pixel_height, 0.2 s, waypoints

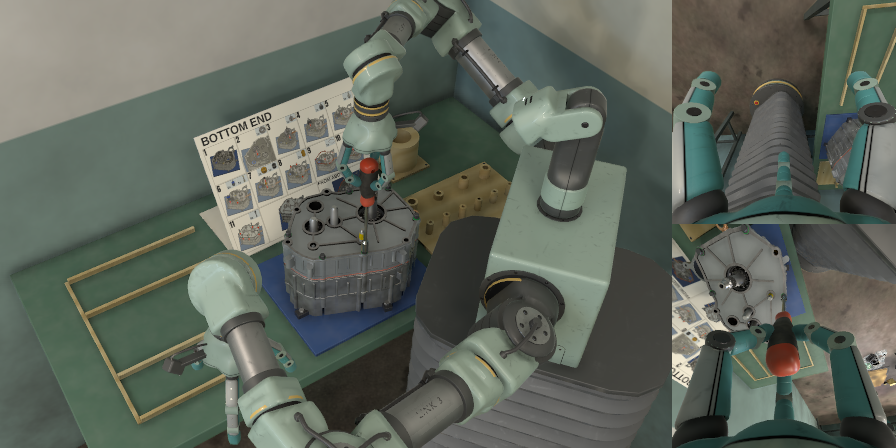R 62 918 1047, 0 100 0, -33 0 -95, 22, tips 0 -21 145, 15 9 145, -16 9 145. L -140 983 646, 0 100 1, -85 0 52, 142, tips 0 82 146, 71 -41 147, -71 -41 147. Base. Camera 1295, 0 70 71, 100 0 0

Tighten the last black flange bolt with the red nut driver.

R371167396500473500486t500505498i495497497m505496497 L240386312t500500500i500500500m500500500 B500500500
